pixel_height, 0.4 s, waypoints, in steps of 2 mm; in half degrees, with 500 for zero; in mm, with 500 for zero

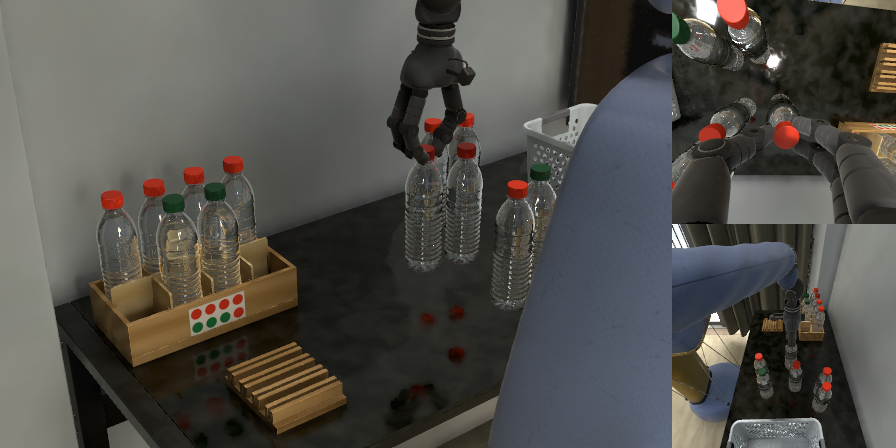R 140 636 1493, -5 100 -3, -82 -6 -57, 20, tips 0 -22 176, 15 20 178, -15 22 177. Camera 1643, -1 46 89, 100 2 0

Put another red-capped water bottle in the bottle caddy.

R334127531500501501485t500528487i500477491m500478492
